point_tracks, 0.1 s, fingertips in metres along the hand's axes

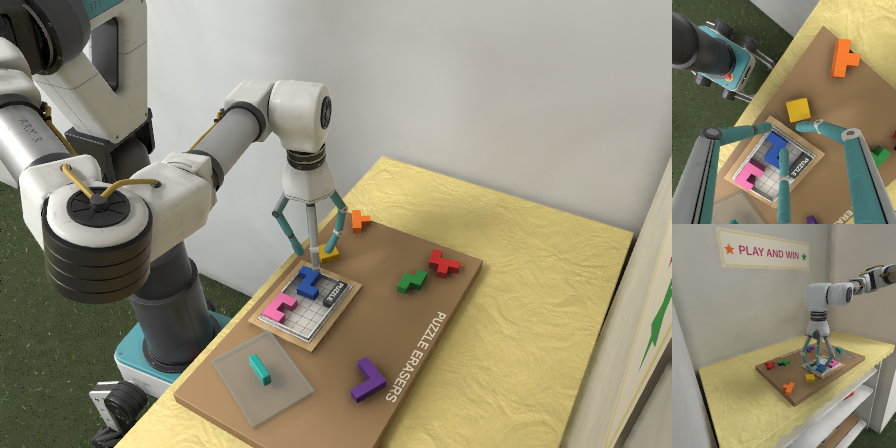R -38 54 1053, 4 75 66, 91 25 -33, 42, tips 0 -28 200, 24 14 200, -23 14 200. Camera 800, -4 -75 -66
0: (309.2, 200.7, 0.974)
1: (298.0, 248.9, 1.063)
2: (329.6, 258.4, 1.043)
3 thumb: (0.000, -0.028, 0.200)
4 index: (0.024, 0.014, 0.200)
5 middle: (-0.023, 0.014, 0.200)

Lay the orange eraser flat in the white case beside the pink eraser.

0: (330.8, 180.6, 1.016)
1: (317.6, 230.8, 1.101)
2: (350.7, 234.9, 1.089)
